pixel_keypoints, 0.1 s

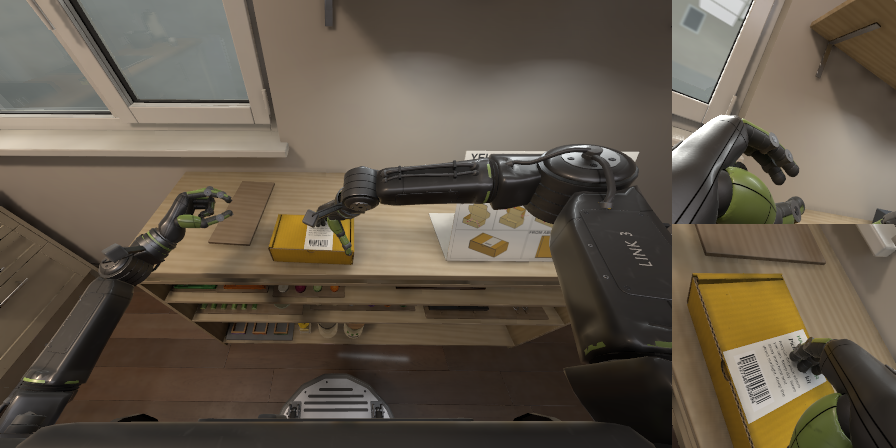R -8 36 597, 9 74 66, -56 -51 65, 96, tips 15 -21 118, 21 115 118, 5 111 120, -12 116 116, -28 113 96. L -258 -41 524, 93 -12 35, 17 98 -12, 18, tips 15 -30 124, 24 -63 126, 6 -63 125, -10 -40 66, -22 -39 60. Base. Head 0 49. Camera 1408, 0 -66 -75

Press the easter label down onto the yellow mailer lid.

R492463523510535517486501518t500500500i500501500m498507499r500500500l500500500 L329480502391482502389463501t500500500i500500500m500500500r500500500l500500500 B500500500
